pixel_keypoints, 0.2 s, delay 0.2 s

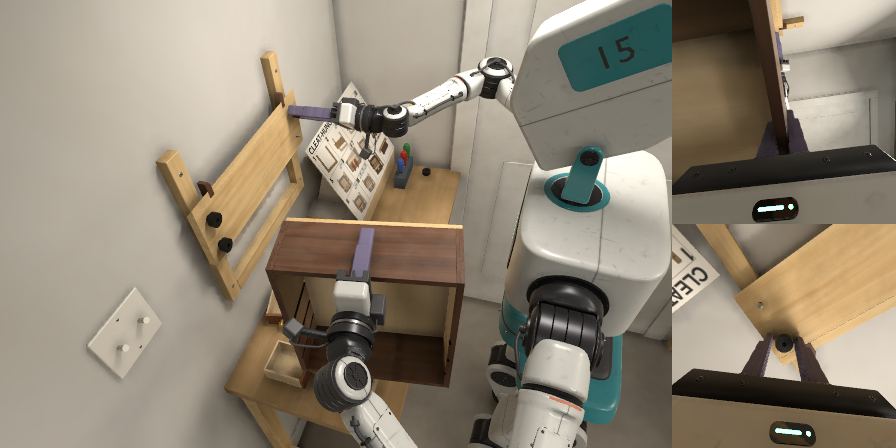R -100 -289 1106, -93 -17 31, -33 7 -94, 42. L 54 27 741, 18 -71 68, -12 -70 -70, 12. Base. Camera 1040, -11 -70 -70

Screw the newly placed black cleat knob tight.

R504338498465320487457344511 L521605496530513501531525490
